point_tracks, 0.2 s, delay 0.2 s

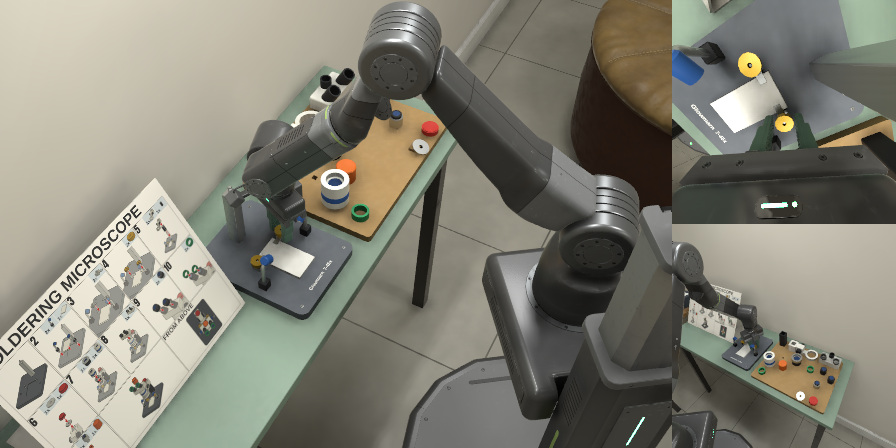R -106 11 1565, 0 64 77, -62 -61 50, 30. Base. Camera 1236, -1 -64 -77
0: (276.4, 186.8, 1.473)
1: (287.6, 236.5, 1.553)
2: (272.4, 220.7, 1.578)
base: (0.000, 0.000, 0.000)

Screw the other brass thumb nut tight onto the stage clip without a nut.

0: (276.3, 186.8, 1.472)
1: (283.3, 236.6, 1.552)
2: (276.8, 220.7, 1.577)
